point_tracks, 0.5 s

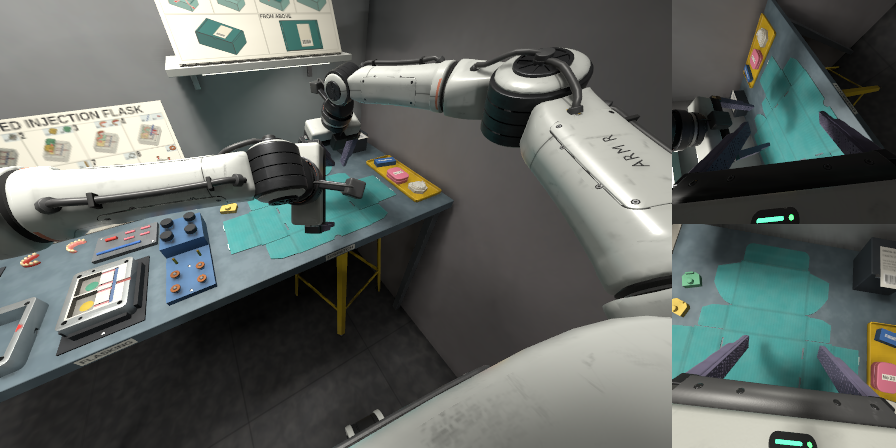R -38 -172 670, -21 39 90, 88 -33 34, 128. L -17 -69 514, 20 -4 98, 0 100 4, 128. Base. Head -22 44. Camera 1252, 0 -72 -69
0: (329.9, 135.8, 0.562)
1: (299.3, 171.5, 0.644)
2: (343.9, 159.7, 0.695)
10: (311.9, 186.5, 0.396)
11: (327.6, 225.1, 0.517)
12: (327.8, 160.2, 0.511)
base: (0.000, 0.000, 0.000)
head: (-0.389, 0.766)

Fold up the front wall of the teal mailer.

0: (330.0, 135.8, 0.562)
1: (299.4, 171.6, 0.644)
2: (344.0, 159.7, 0.695)
10: (307.9, 190.8, 0.376)
11: (323.4, 237.0, 0.487)
12: (303.2, 174.3, 0.503)
